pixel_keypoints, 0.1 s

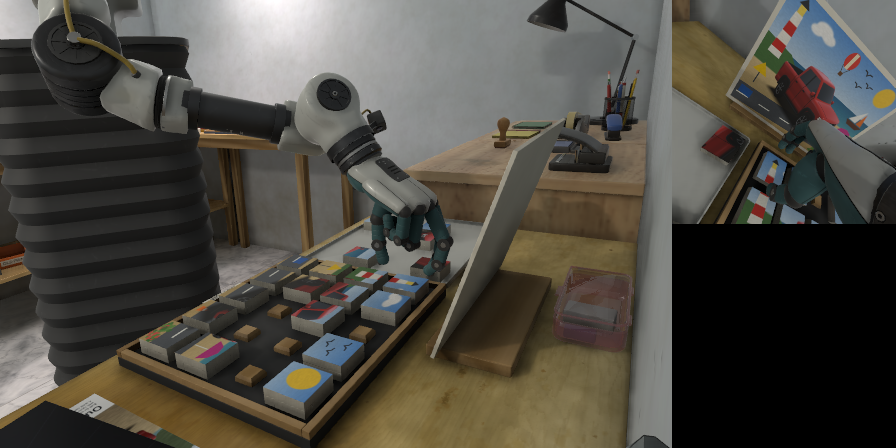R 94 46 617, 5 96 29, 84 12 -53, 53, tips 15 12 125, 24 79 125, 7 80 126, -10 40 61, -22 39 55. Base. Camera 292, -5 -95 -29

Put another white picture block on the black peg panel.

R577411538554535533601546539t500501500i500500500m499500500r500500501l500500501 B500500500
